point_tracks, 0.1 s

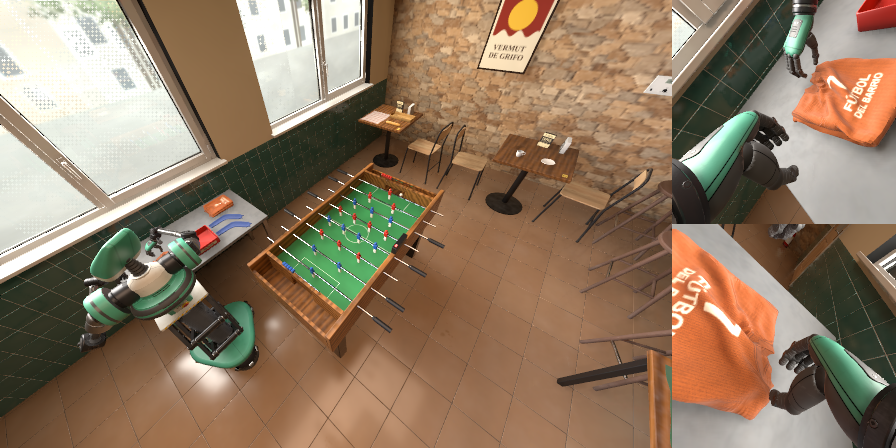R -1419 230 1779, -4 61 79, -75 51 -43, 41, tips 15 19 124, 21 74 125, 4 75 125, -12 75 122, -27 77 109. L -1446 391 1534, 6 66 75, 42 67 -61, 41, tips 15 -19 124, 21 -75 125, 4 -75 125, -13 -75 122, -27 -77 109. Base. Camera 1436, -6 -67 -74
0: (146.9, 243.9, 1.684)
1: (160.5, 249.9, 1.792)
2: (152.2, 254.2, 1.766)
3: (0.015, 0.019, 0.124)
4: (0.021, 0.074, 0.125)
5: (0.004, 0.075, 0.125)
6: (-0.012, 0.075, 0.122)
7: (-0.027, 0.077, 0.109)
10: (109.7, 271.5, 1.444)
11: (123.3, 283.8, 1.516)
12: (124.6, 276.5, 1.553)
13: (0.015, -0.019, 0.124)
14: (0.021, -0.075, 0.125)
15: (0.004, -0.075, 0.125)
16: (-0.013, -0.075, 0.122)
17: (-0.027, -0.077, 0.109)
base: (0.000, 0.000, 0.000)

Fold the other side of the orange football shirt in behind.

0: (148.7, 245.5, 1.695)
1: (161.8, 251.0, 1.805)
2: (153.5, 255.4, 1.778)
5: (0.004, 0.076, 0.125)
7: (-0.027, 0.077, 0.110)
10: (109.7, 271.4, 1.444)
11: (123.3, 283.8, 1.516)
12: (124.6, 276.5, 1.553)
